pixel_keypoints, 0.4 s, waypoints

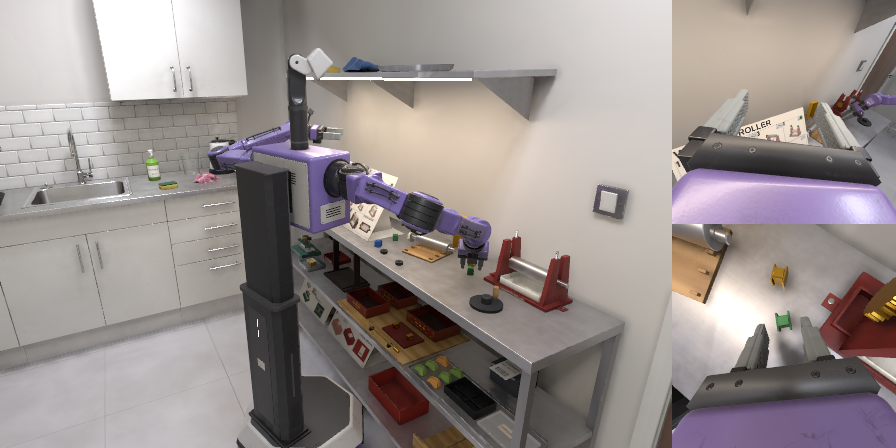R 474 142 1501, 19 59 79, 95 8 -29, 46. L 13 -396 1886, 99 9 -10, -13 39 -91, 94. Base. Camera 691, -2 -94 -33

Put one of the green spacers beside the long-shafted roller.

R636539509624564508642567508 L475362500 B500500500
